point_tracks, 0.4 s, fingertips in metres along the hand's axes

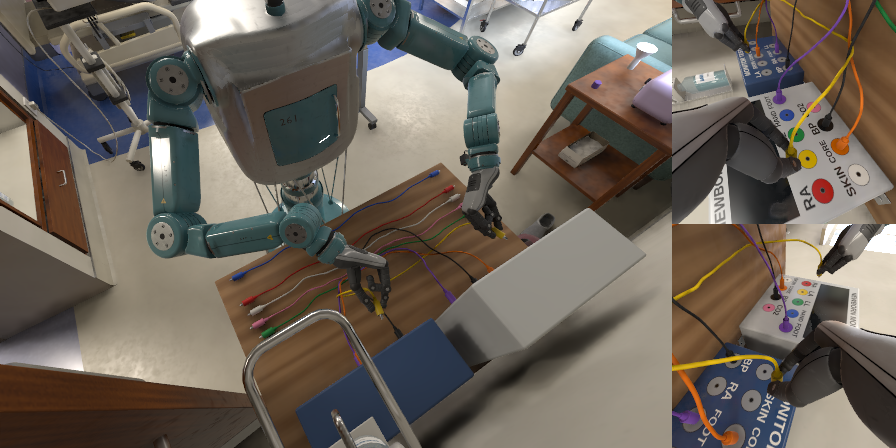R 83 160 626, 26 96 9, 96 -27 12, 3, tips 15 34 124, 16 59 126, 6 45 63. L 358 13 704, 59 78 19, 71 -62 33, 3, tips 15 -34 124, 16 -58 126, 6 -45 63. Base. Camera 1582, -3 -50 -86
0: (361.1, 245.7, 0.614)
1: (370.8, 304.2, 0.624)
2: (381.3, 300.9, 0.627)
3 thumb: (0.015, 0.034, 0.124)
4 index: (0.016, 0.059, 0.126)
5 middle: (0.006, 0.045, 0.063)
10: (465.8, 186.1, 0.681)
11: (496.0, 225.5, 0.707)
12: (490.4, 232.0, 0.700)
13 thumb: (0.015, -0.034, 0.124)
14 index: (0.016, -0.058, 0.126)
15 middle: (0.006, -0.045, 0.063)
base: (0.000, 0.000, 0.000)

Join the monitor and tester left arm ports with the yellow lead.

0: (368.9, 257.4, 0.631)
1: (388.4, 310.8, 0.644)
2: (396.4, 306.0, 0.649)
3 thumb: (0.017, 0.051, 0.118)
4 index: (0.019, 0.043, 0.120)
10: (473.2, 197.1, 0.698)
11: (497.1, 241.5, 0.716)
12: (490.7, 245.9, 0.711)
13 thumb: (0.016, -0.041, 0.122)
14 index: (0.017, -0.050, 0.123)
